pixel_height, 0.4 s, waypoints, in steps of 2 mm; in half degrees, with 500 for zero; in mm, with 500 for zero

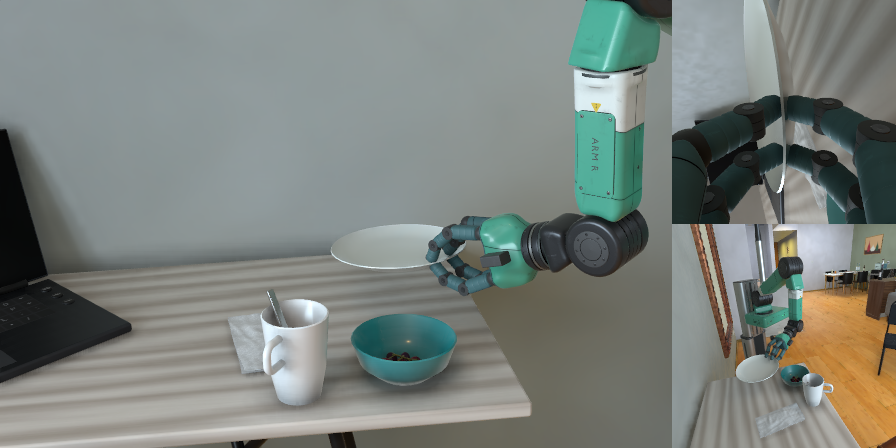R 131 469 1138, -67 34 66, 24 94 -24, 0, tips 18 -7 146, 18 6 144, -18 7 144, -18 -7 146. Camera 1334, -1 34 94, 100 4 0

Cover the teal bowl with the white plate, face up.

R452287431502500502500t500530479i500465476m500466478r500541466
